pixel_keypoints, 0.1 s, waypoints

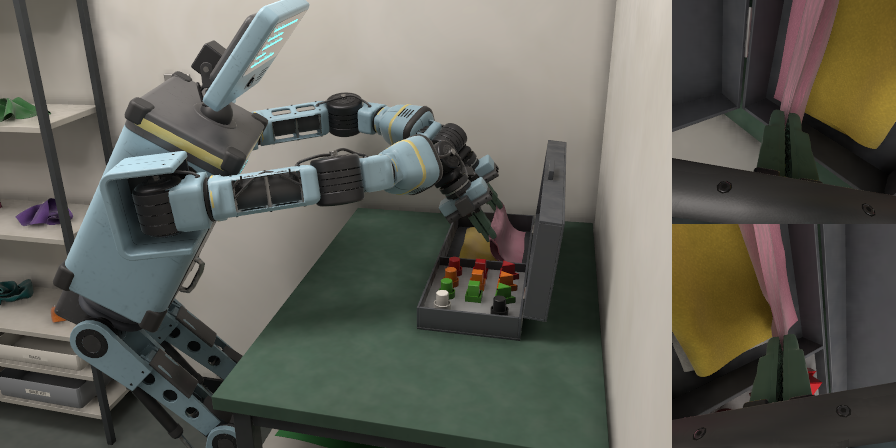R 348 24 1568, 58 80 15, 77 -49 -40, 2. L 403 -48 1738, 63 73 28, -75 47 46, 2. Base. Camera 718, -5 -93 -37

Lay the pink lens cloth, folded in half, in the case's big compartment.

R617456504641522504647518506 L626421503649477503655473506 B500500500
